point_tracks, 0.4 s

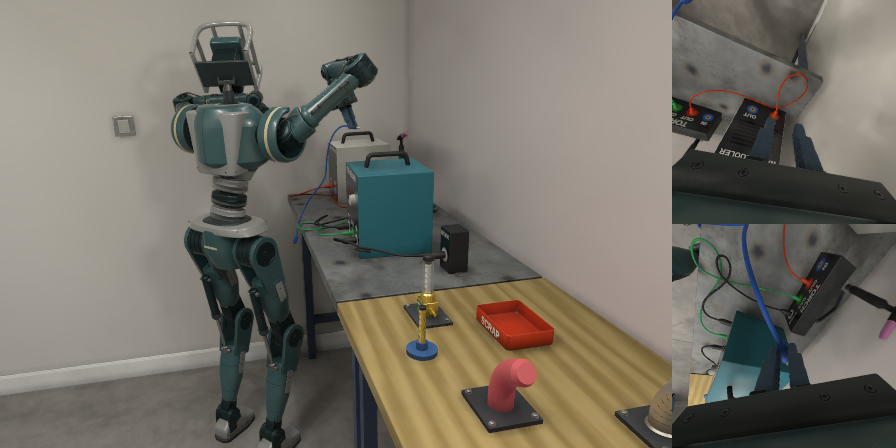R 60 -369 1907, 37 92 15, 61 -36 71, 12. L -253 -359 2246, 43 80 41, -36 -26 89, 26. Base. Camera 1487, -3 -95 -30
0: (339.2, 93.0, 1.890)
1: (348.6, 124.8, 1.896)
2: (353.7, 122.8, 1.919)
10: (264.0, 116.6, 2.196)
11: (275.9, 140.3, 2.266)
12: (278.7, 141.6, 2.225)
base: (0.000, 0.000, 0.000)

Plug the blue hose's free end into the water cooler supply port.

0: (343.4, 79.7, 1.908)
1: (353.7, 110.9, 1.919)
2: (356.8, 109.8, 1.933)
